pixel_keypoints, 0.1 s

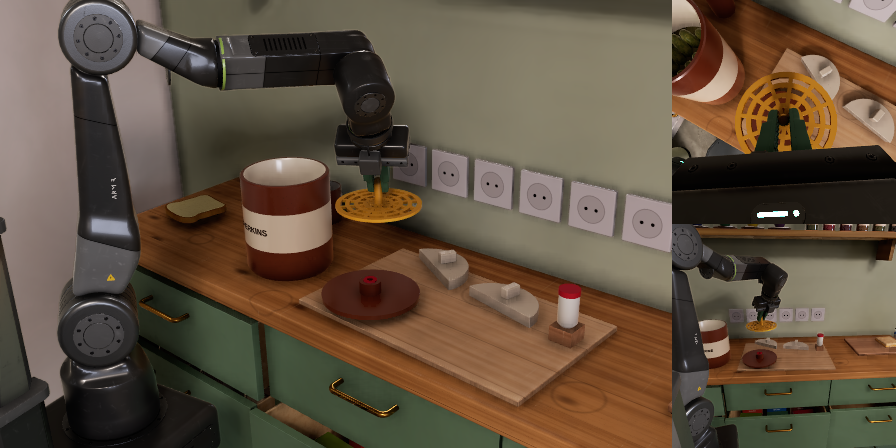R 69 -67 1386, 13 57 81, 98 4 -18, 12. Camera 718, -4 -92 -40

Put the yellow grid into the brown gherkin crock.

R515342521512413519524412522
